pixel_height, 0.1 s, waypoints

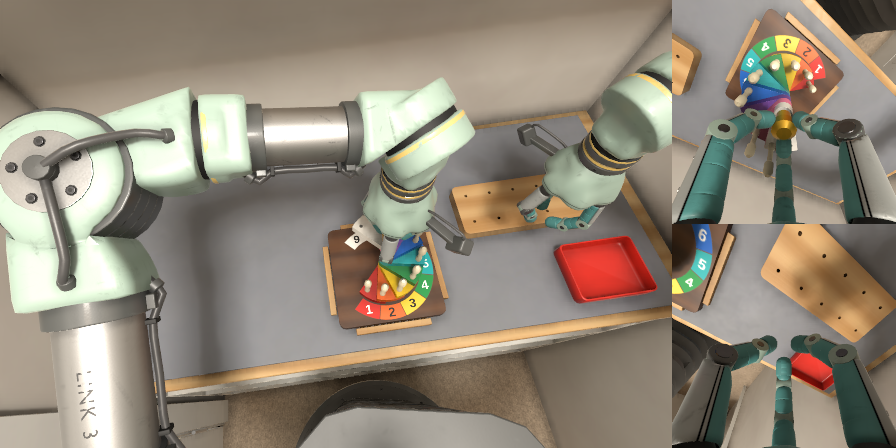R 307 514 258, 0 100 0, 98 0 21, 18, tips 0 -17 147, 15 9 147, -15 8 146. L 59 490 213, -2 100 -1, -29 -1 -96, 22, tips 0 19 146, 17 -9 146, -17 -10 146. Base. Camera 683, -5 90 43, 100 5 0

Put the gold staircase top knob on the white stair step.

R542212168499500501499t500500499i500500500m500500500 L390234193500501500485t500487494i486510492m515508493 B500499500
